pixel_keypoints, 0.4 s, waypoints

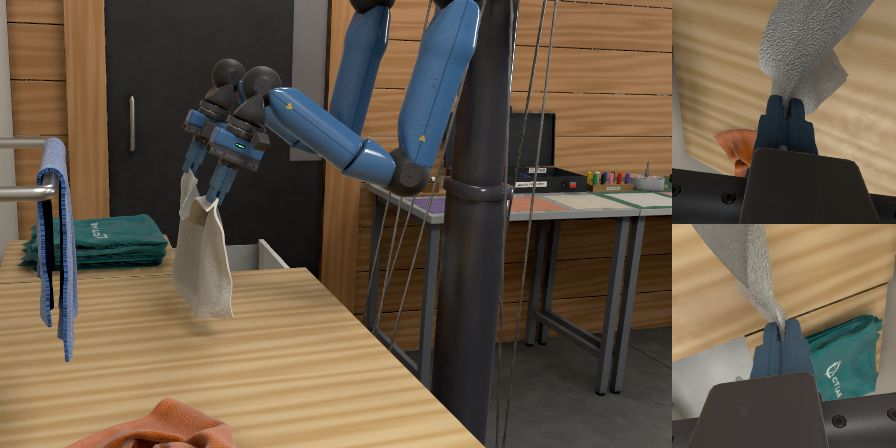R -328 -125 1724, -40 91 9, -86 -34 -39, 4. L -227 -51 1442, -40 91 8, 86 34 39, 5. Base. Camera 1384, 4 -97 -23

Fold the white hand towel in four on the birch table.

R375345508357419507350415509 L406376492385466492376461493 B500500500
